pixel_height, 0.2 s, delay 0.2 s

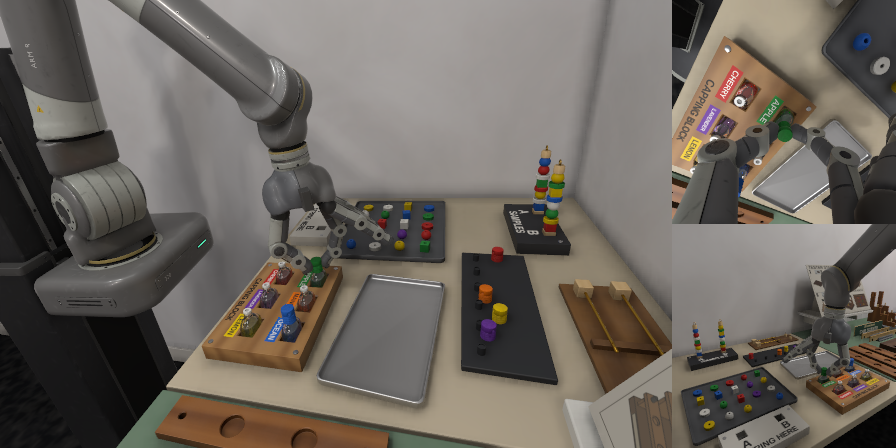R -73 321 542, 7 100 3, 94 -7 32, 11, tips 0 -18 174, 30 126 155, 0 17 177, -30 126 156. Base. Camera 391, -5 43 90, 99 11 0

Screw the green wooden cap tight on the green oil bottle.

R314259068500578500489t500536479i500500500m500446461r500501500 B500500500
